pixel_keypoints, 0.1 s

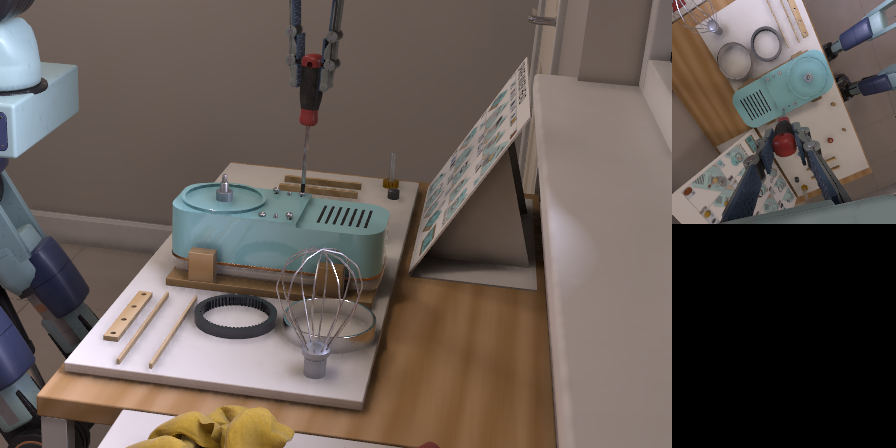R -33 -212 1518, -7 93 36, -93 -19 31, 31. Base. Camera 1366, 6 -93 -35

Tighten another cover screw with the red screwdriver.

R481151500488282498465274502 B500500500
